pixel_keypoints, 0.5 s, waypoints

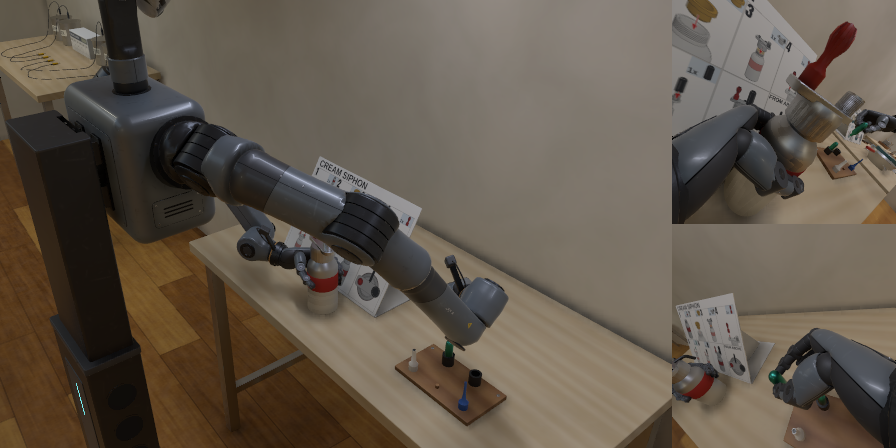R 211 162 1399, -65 30 70, 67 -20 71, 3, tips 16 32 123, 24 58 125, 6 44 64, -13 42 57. L -27 138 1629, 52 64 -56, -84 27 -46, 65, tips 17 -5 124, 27 -87 125, 6 -86 125, -16 -90 121. Base. Camera 1010, -1 -87 -49

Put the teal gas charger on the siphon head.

R587498576542540542543536540t503511497i499489496m500500501r500500500 L465533500477586502500573498t502471498i504510501m498513498r495506500 B500500500
